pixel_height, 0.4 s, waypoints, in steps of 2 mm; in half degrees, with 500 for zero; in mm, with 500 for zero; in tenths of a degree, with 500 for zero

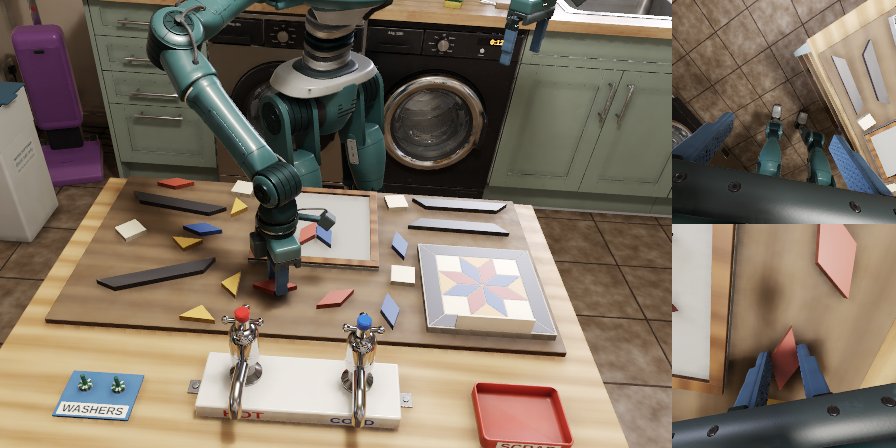R -66 715 746, 0 100 0, 39 0 -92, 30. L 423 436 1192, 0 100 0, -72 0 -69, 110. Base. Camera 1546, 3 61 79, 100 -5 0

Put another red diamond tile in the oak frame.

R282266427500504500496 L520051555 B500500500
